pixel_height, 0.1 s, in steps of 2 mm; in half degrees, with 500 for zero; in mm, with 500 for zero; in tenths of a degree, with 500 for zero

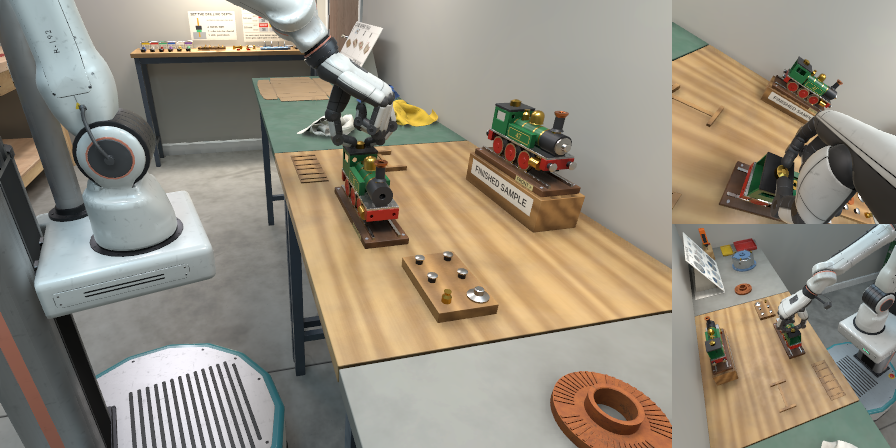R 55 288 841, -1 100 0, 100 1 2, 5, tips 22 47 154, 26 83 155, 9 64 89, -15 61 79, -31 59 72. Base. Camera 1260, 0 48 88, 100 -1 0

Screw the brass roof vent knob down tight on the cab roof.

R360149485500500500495t506512494i501491495m500500500r500500499l501500500 B500500500
